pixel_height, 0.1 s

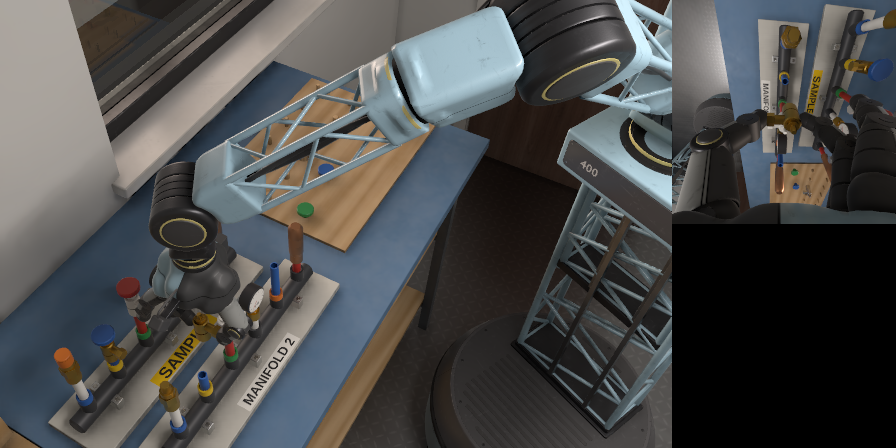R -175 905 582, -3 100 4, -88 -5 47, 39, tips 0 -32 175, 30 94 177, 0 30 178, -30 103 173. Base. Camera 1154, 2 75 66, 100 -2 0

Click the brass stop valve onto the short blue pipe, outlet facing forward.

R202345217499500501485t500529488i500500500m500455479r500504497 B500500500
